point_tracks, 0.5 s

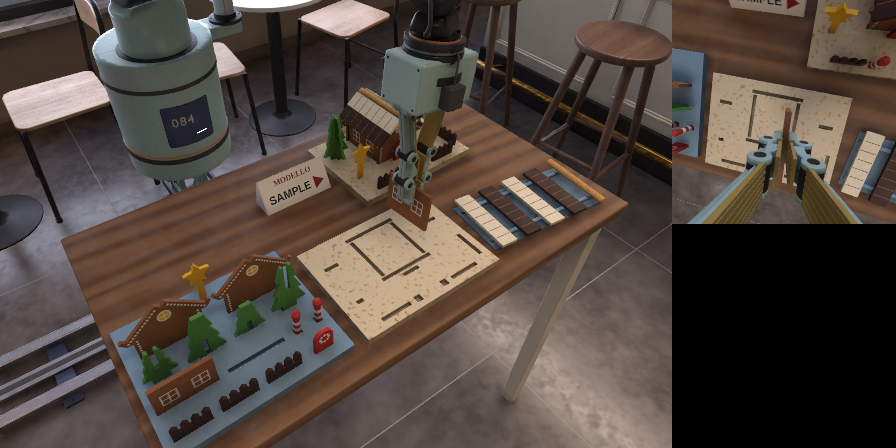R 129 -61 894, -5 80 60, 79 -33 51, 5. Base. Camera 723, -1 -71 -70
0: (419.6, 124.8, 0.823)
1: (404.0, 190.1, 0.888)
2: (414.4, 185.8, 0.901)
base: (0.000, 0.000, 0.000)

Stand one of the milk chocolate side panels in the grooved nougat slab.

0: (420.5, 147.5, 0.864)
1: (407.1, 207.7, 0.931)
2: (415.4, 204.4, 0.941)
